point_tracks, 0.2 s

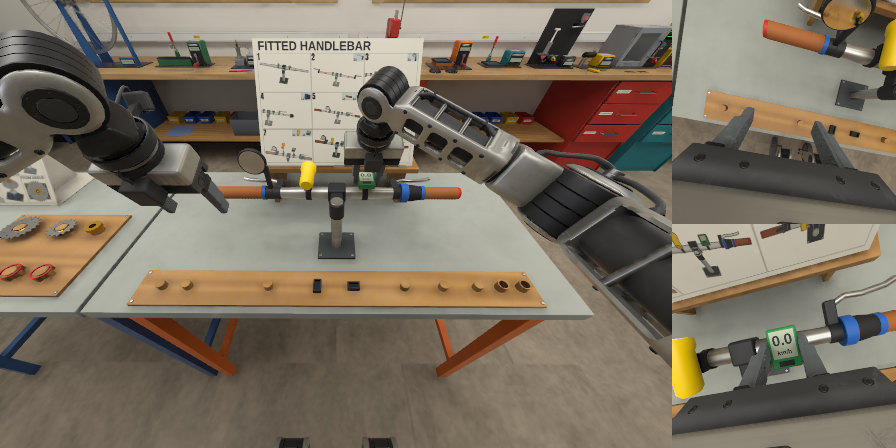R 72 -111 532, 0 40 92, 100 1 -1, 39. L -239 -32 382, 1 41 91, 100 0 -1, 80. Base. Head 0 46. Camera 1343, 0 -70 -72
0: (373.0, 138.5, 0.422)
1: (353.0, 176.2, 0.532)
2: (377.8, 176.4, 0.532)
10: (137.8, 156.2, 0.272)
11: (224.1, 204.3, 0.381)
12: (165.5, 204.1, 0.382)
base: (0.000, 0.000, 0.000)
head: (-0.001, 0.802)

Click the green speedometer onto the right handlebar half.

0: (373.5, 136.3, 0.420)
1: (361.1, 175.0, 0.529)
2: (369.9, 175.0, 0.529)
10: (138.1, 155.9, 0.272)
11: (224.3, 204.0, 0.381)
12: (165.7, 203.8, 0.382)
base: (0.000, 0.000, -0.001)
